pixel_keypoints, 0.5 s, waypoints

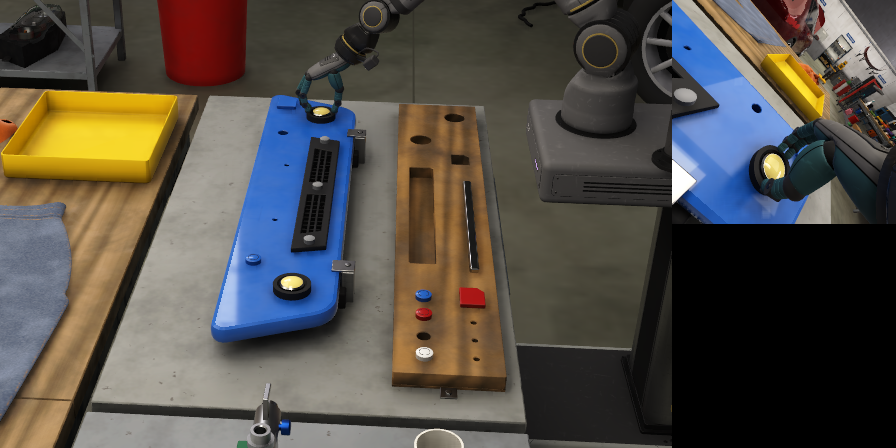R -30 -231 2215, -3 87 50, -100 -6 4, 39, tips 13 13 104, 18 65 105, 3 65 105. Base. Camera 969, 2 -86 -50

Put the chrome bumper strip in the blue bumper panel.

R486233498501319498468317498t500501500i501500500m500500500 B500500500
